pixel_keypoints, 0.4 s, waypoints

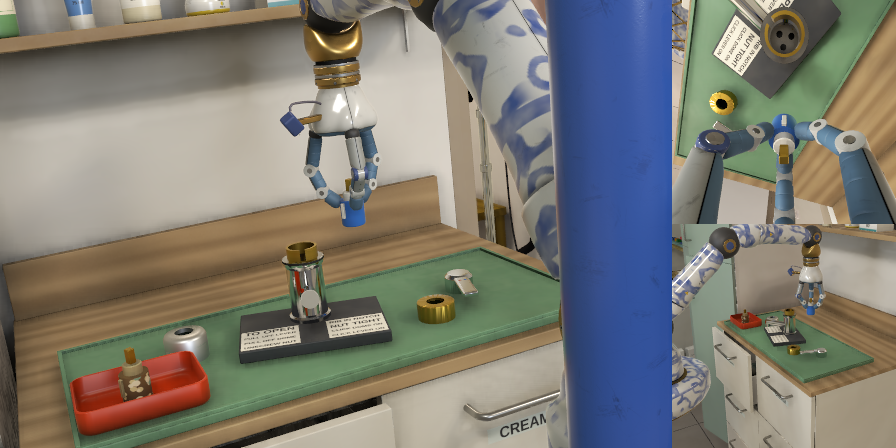R 20 -36 1076, 11 96 26, -27 -22 94, 25, tips 0 -20 146, 18 11 145, -17 11 145. Base. Camera 1278, -12 -96 -25

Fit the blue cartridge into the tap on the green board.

R456323442479465455458464432t500531481i463478469m537478469 B500500500
